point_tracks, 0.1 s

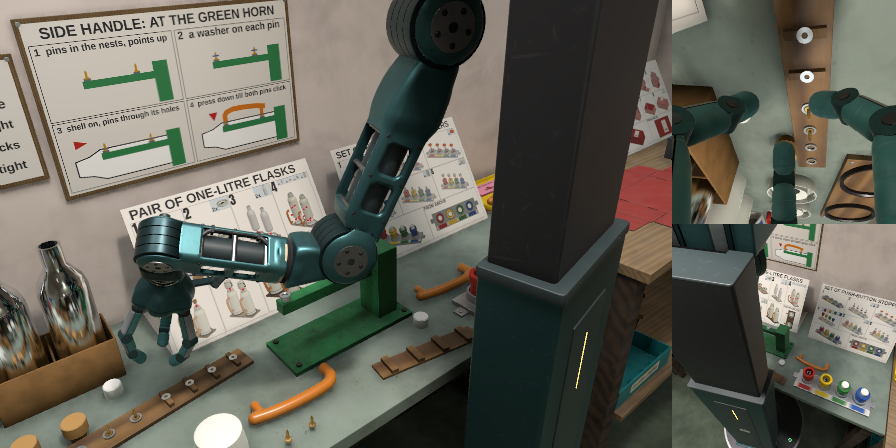R -293 210 861, -19 91 37, 12 40 -91, 43, tips 0 -30 153, 26 15 153, -26 15 152. Base. Camera 1391, -5 -90 -44
0: (163.7, 287.0, 0.817)
1: (162.2, 337.9, 0.890)
2: (155.0, 361.2, 0.833)
3: (0.000, -0.030, 0.153)
4: (0.026, 0.015, 0.153)
5: (-0.026, 0.015, 0.152)
base: (0.000, 0.000, 0.000)

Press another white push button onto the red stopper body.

0: (159.0, 297.4, 0.825)
1: (149.4, 346.6, 0.894)
2: (134.3, 368.2, 0.835)
4: (0.025, 0.015, 0.153)
5: (-0.025, 0.015, 0.152)
